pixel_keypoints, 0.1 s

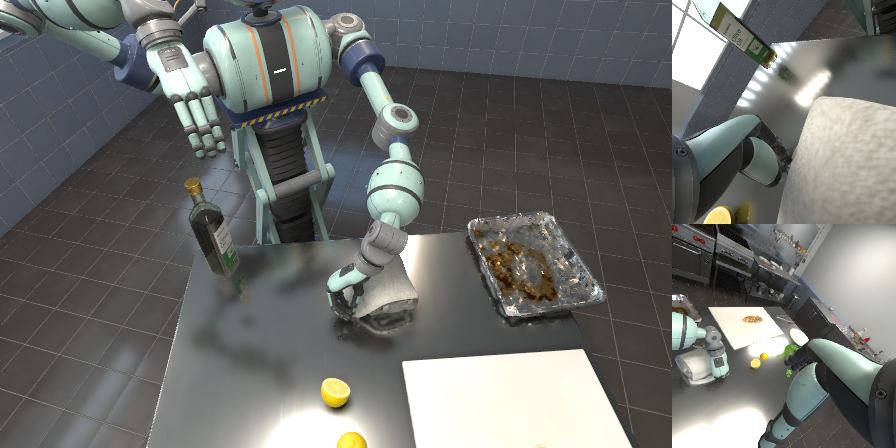R -215 -157 687, 5 69 72, 48 61 -62, 96, tips 15 -12 123, 21 106 124, 4 106 125, -13 107 122. L 31 194 948, 14 88 46, 97 -4 -23, 0, tips 15 -40 124, 22 -53 126, 4 -44 123, -12 -47 122. Camera 842, -5 -69 -72

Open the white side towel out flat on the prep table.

R348255499 L505555496517620496508620496t505466483i497523489m501505496r500499500
